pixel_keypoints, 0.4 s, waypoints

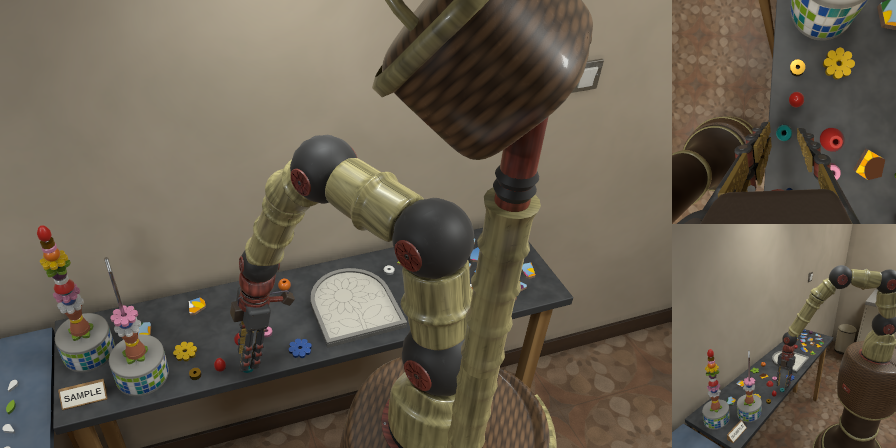R -211 306 1590, -18 80 57, -40 -59 71, 43. Base. Camera 2047, -1 -77 -64

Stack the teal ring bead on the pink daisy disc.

R416650512415717514408691510 B500500500
